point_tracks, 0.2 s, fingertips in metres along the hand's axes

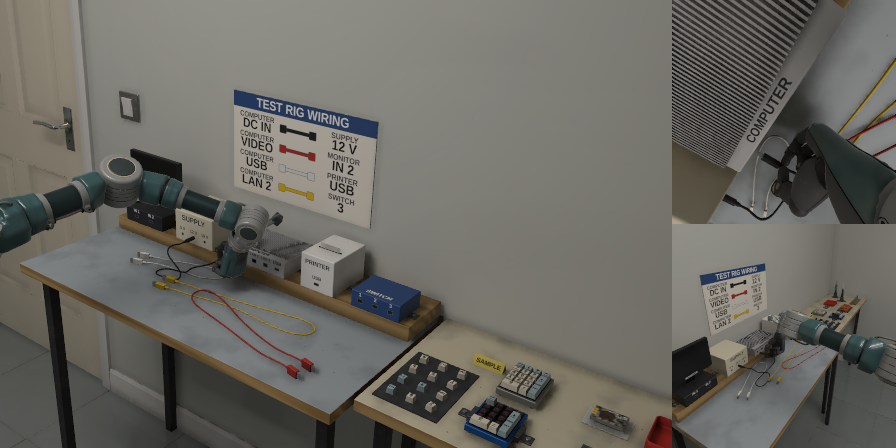R -308 93 1894, -72 -1 70, 20 96 21, 0, tips 18 38 107, 19 54 108, 7 45 62, -10 44 55, -22 42 50. Base. Camera 903, 5 -92 -39
0: (245.9, 260.6, 1.811)
1: (215.9, 255.0, 1.892)
2: (217.6, 262.3, 1.896)
3 thumb: (0.018, 0.038, 0.107)
4 index: (0.019, 0.054, 0.108)
5 middle: (0.007, 0.045, 0.062)
6 ring: (-0.010, 0.044, 0.055)
7 little: (-0.022, 0.042, 0.050)
base: (0.000, 0.000, 0.000)

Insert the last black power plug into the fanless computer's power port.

0: (247.1, 260.3, 1.815)
1: (217.0, 254.7, 1.896)
2: (218.8, 261.9, 1.900)
3 thumb: (0.021, 0.054, 0.097)
4 index: (0.023, 0.040, 0.097)
5 middle: (0.007, 0.045, 0.063)
6 ring: (-0.010, 0.043, 0.056)
7 little: (-0.022, 0.042, 0.051)
